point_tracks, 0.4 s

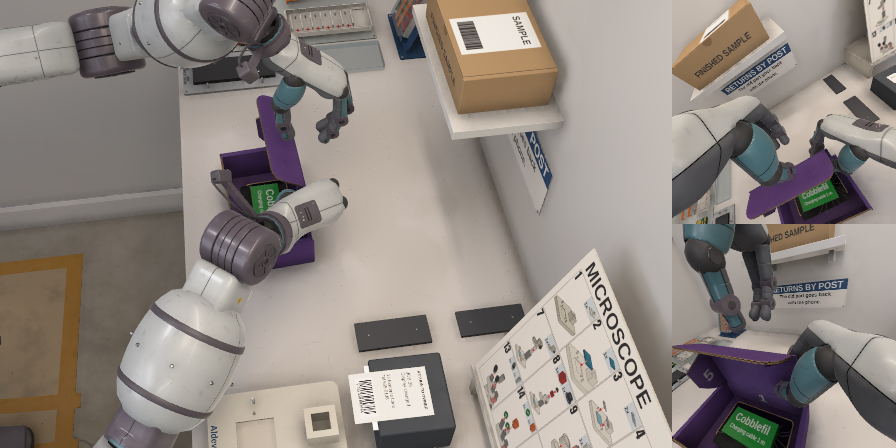R -45 -42 1274, -9 -9 99, 95 -29 6, 4, tips 20 38 153, 28 64 154, 4 62 154. L -44 -145 1205, -16 61 77, -97 6 -24, 35, tips 21 -30 153, 30 -85 155, 6 -86 155. Base. Camera 1132, 0 -59 -81
0: (312.3, 201.8, 1.155)
1: (300.4, 199.4, 1.273)
2: (314.6, 195.1, 1.275)
3: (0.020, 0.038, 0.153)
4: (0.028, 0.064, 0.154)
5: (0.004, 0.062, 0.154)
10: (316.9, 69.1, 1.112)
11: (288.6, 129.2, 1.198)
12: (323.5, 128.2, 1.211)
13: (0.021, -0.030, 0.153)
14: (0.030, -0.085, 0.155)
15: (0.006, -0.086, 0.155)
base: (0.000, 0.000, 0.000)

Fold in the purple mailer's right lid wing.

0: (313.1, 209.6, 1.144)
1: (299.5, 208.1, 1.262)
2: (316.8, 200.0, 1.264)
3: (0.019, 0.033, 0.152)
4: (0.027, 0.069, 0.153)
5: (0.004, 0.068, 0.154)
10: (317.1, 69.3, 1.111)
11: (288.8, 129.4, 1.198)
12: (323.7, 128.4, 1.211)
13: (0.021, -0.029, 0.153)
